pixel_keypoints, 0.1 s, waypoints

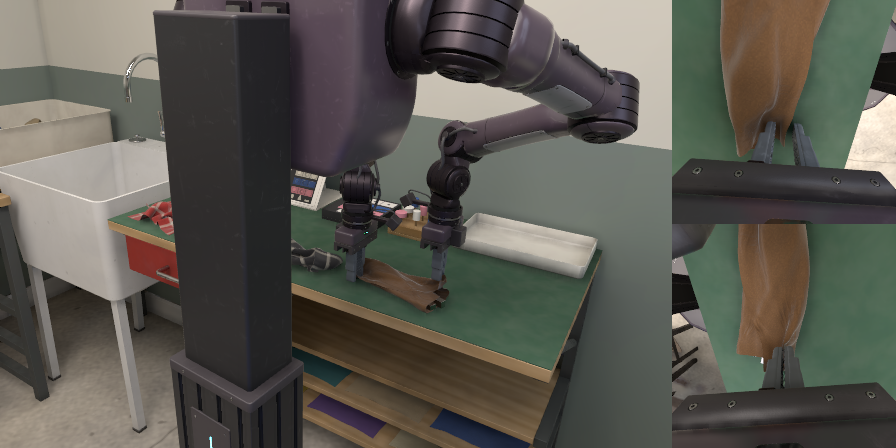R 214 104 1145, -3 92 38, 54 -30 78, 2. L 43 111 1231, -2 92 39, -54 32 -78, 21. Base. Camera 1404, 2 -92 -38

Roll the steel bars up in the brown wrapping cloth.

R606493499599574502602570498 L521500503515576507521569499 B500499500
